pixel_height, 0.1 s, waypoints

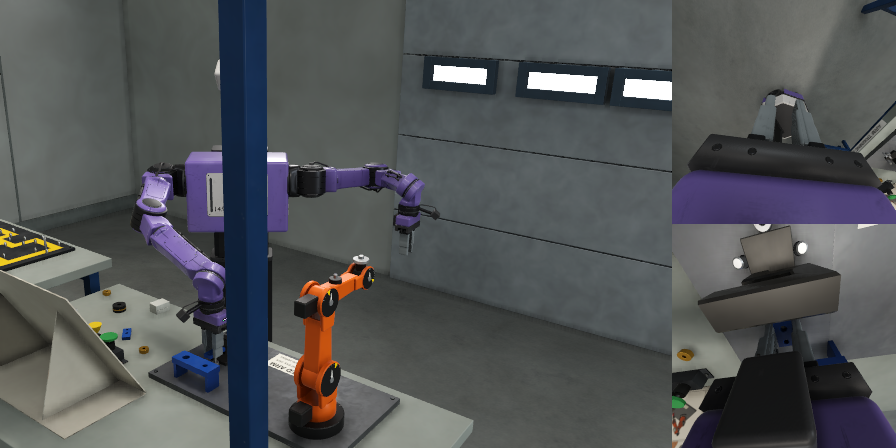R -308 860 1527, 0 100 0, 82 0 -57, 24. L 250 710 1953, -1 100 0, -49 -1 -87, 26. Base. Camera 925, 1 31 95, 100 -3 0

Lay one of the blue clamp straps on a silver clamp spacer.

R212353054500500500476 L405248215500500500500 B500500500
